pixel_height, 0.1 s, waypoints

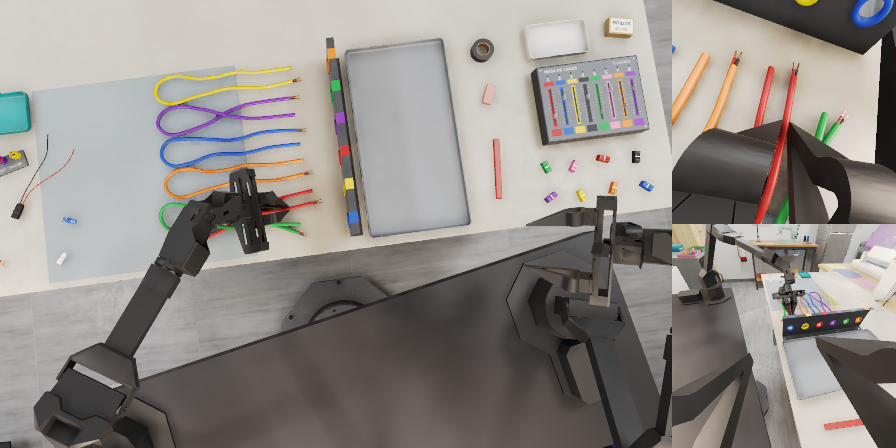R 292 734 21, -89 45 9, -3 -27 96, 60. L -102 970 99, 55 83 12, 20 1 -98, 6. Camera 982, 0 100 7, 100 0 0

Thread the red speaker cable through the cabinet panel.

R519235235500500501496 L281204026500500501495
